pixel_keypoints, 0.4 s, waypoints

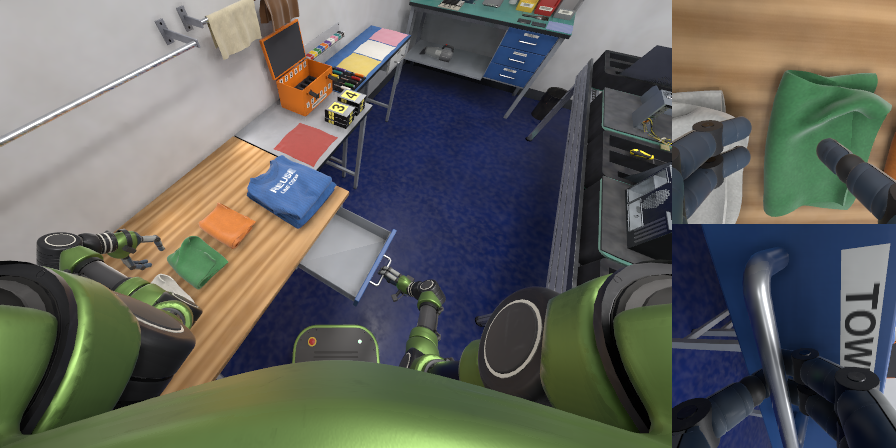R 200 207 985, -71 -39 58, -23 -65 -72, 0, tips 0 -6 142, 12 -5 142, -12 -2 143. L -646 111 790, 5 43 90, 54 -77 34, 46, tips 0 32 146, 12 -31 147, -12 -31 147. Base. Head 0 60. Camera 1681, 0 -50 -87

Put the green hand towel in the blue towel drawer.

R566590500542569500542566500t500525483i500484489m500482488 L287527499326532501309559497t500501500i500499500m500499500 B497494500 E504498
